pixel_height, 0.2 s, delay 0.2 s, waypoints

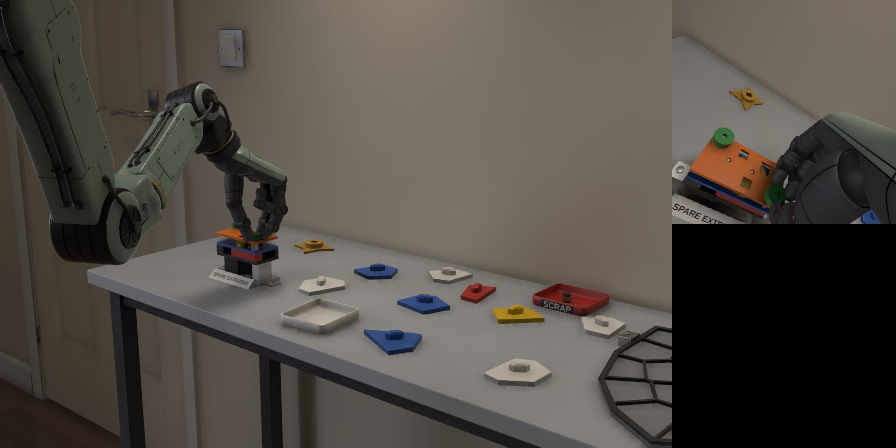R -149 397 1559, 0 100 0, 79 0 61, 12, tips 16 42 148, 31 77 149, 8 69 148, -14 52 68. Camera 499, 0 24 97, 100 1 0

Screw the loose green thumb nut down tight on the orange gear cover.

R253229103500534500489t511518494i498492498m500493497r500500500
